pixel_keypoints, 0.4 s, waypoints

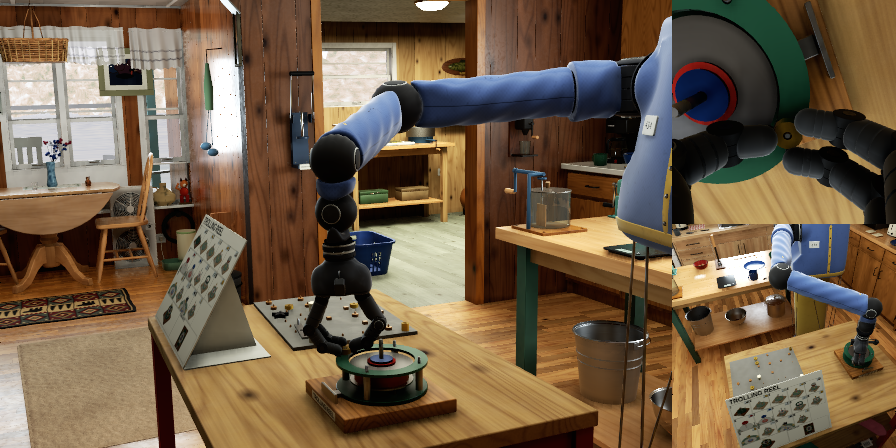R 20 236 1399, 7 98 16, -99 6 11, 8, tips 0 -17 159, 15 17 161, -15 10 157. Base. Camera 1396, -3 -99 -17

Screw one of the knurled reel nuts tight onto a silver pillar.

R505594499518687498500688499t500497500i500503500m500502500
